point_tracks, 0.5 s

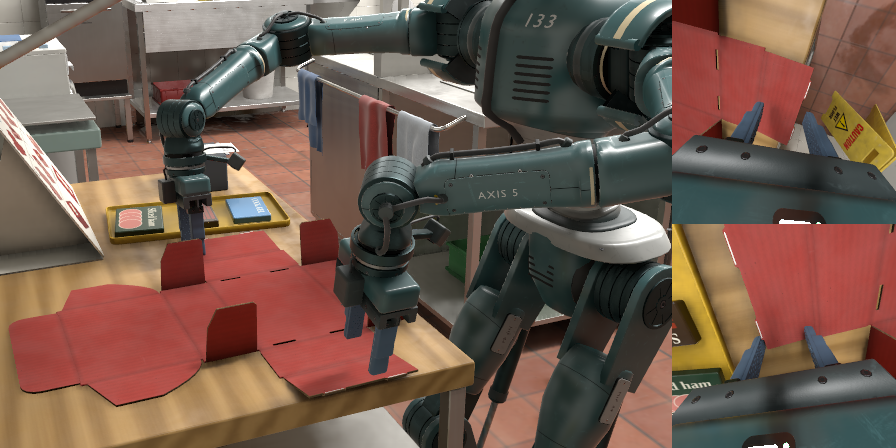R -238 33 1392, 5 97 25, 43 21 -88, 56. L 35 142 978, -10 84 53, 42 52 -74, 56. Base. Camera 523, 0 -94 -34
0: (185.2, 172.2, 1.361)
1: (185.8, 237.8, 1.425)
2: (198.4, 248.4, 1.359)
10: (378.3, 260.9, 0.914)
11: (379.6, 365.6, 0.950)
12: (350.9, 324.7, 1.006)
base: (0.000, 0.000, 0.000)

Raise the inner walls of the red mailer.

0: (191.2, 167.1, 1.387)
1: (195.7, 237.3, 1.433)
2: (207.8, 239.5, 1.364)
10: (393.4, 283.5, 0.891)
11: (385.2, 380.3, 0.945)
12: (357.7, 330.6, 0.994)
